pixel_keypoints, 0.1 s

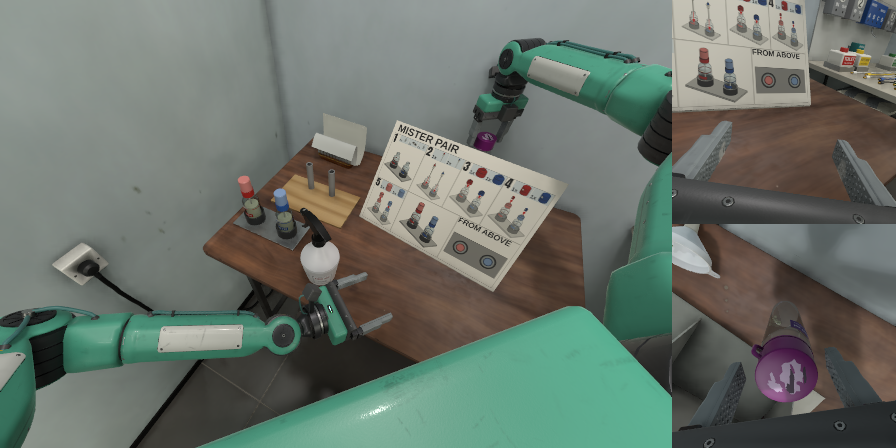R 419 -239 792, 1 65 76, 98 -14 11, 75. L 82 159 616, 90 -25 36, 42 69 -58, 96. Base. Head -18 49. Camera 667, 0 -65 -76

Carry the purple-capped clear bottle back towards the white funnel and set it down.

R673286456636357461668351461 L486637500 B500500500
